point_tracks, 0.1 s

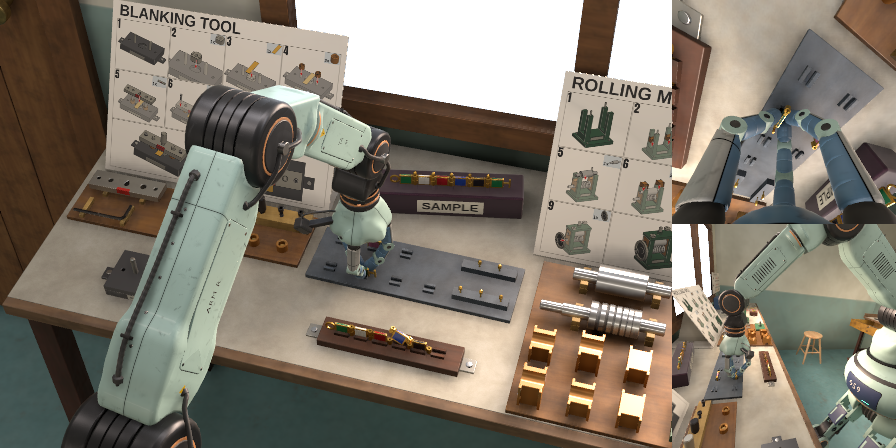R 42 64 1779, 5 68 73, 30 -70 64, 5, tips 0 -13 147, 7 5 148, -8 6 147. Camera 2171, -5 -68 -73
0: (359.5, 211.3, 1.692)
1: (359.4, 269.4, 1.771)
2: (364.0, 257.9, 1.787)
3: (0.000, -0.013, 0.147)
4: (0.007, 0.005, 0.148)
5: (-0.008, 0.006, 0.147)

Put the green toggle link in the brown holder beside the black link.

0: (359.4, 209.7, 1.689)
1: (359.7, 266.9, 1.770)
2: (363.5, 257.4, 1.783)
3: (0.000, -0.010, 0.146)
4: (0.005, 0.002, 0.146)
5: (-0.003, 0.002, 0.145)
